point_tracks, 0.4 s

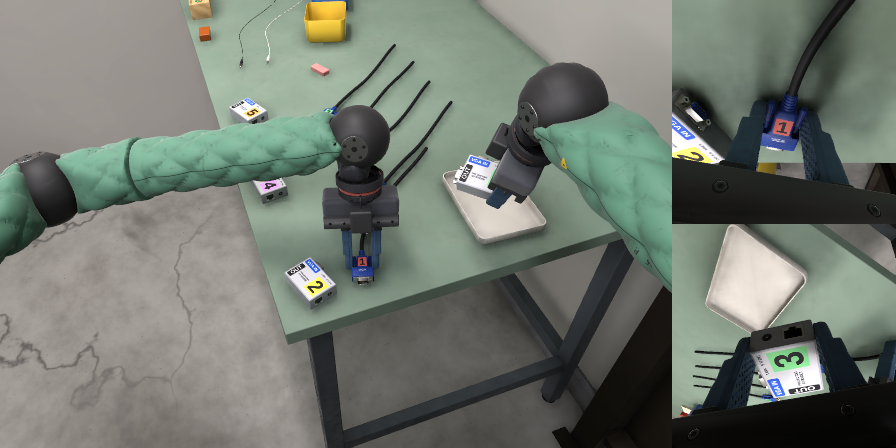R 236 -57 778, -1 32 95, -47 83 -29, 49. L 42 57 876, 5 85 52, 100 -4 -3, 30. Camera 1495, -5 -68 -73
0: (532.0, 143.1, 0.664)
1: (512.2, 162.5, 0.787)
2: (493.1, 202.4, 0.768)
10: (359.1, 192.0, 0.814)
11: (376.9, 258.0, 0.876)
12: (345.4, 259.2, 0.877)

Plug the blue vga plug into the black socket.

0: (512.5, 137.7, 0.672)
1: (494.1, 159.6, 0.795)
2: (477.3, 193.4, 0.778)
10: (356.5, 169.9, 0.783)
11: (373.9, 239.1, 0.846)
12: (347.9, 241.2, 0.846)
